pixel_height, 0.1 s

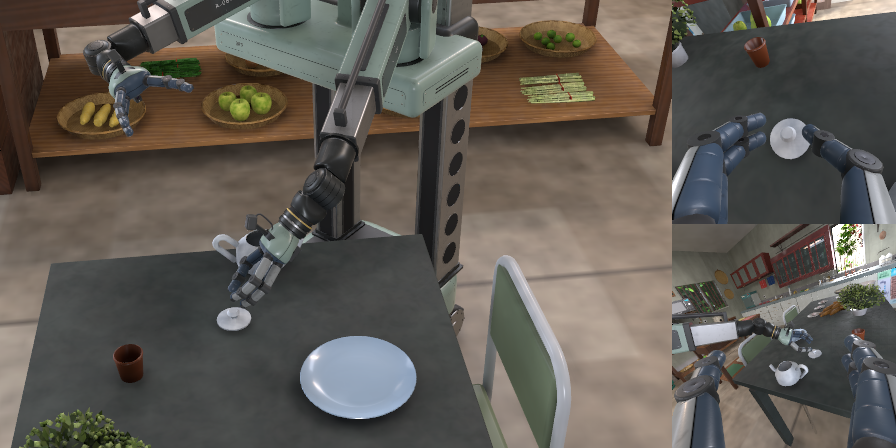R -369 872 1652, 61 7 -79, -77 29 -57, 126, tips 0 -75 146, 12 74 147, -12 74 147. L -192 1083 1327, -65 64 -40, -32 25 91, 39, tips 0 29 145, 12 -28 146, -12 -28 146. Camera 1149, -1 58 82, 100 1 0

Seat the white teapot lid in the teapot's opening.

R155106277 L235297052500500500501t500500500i500500500m500500500
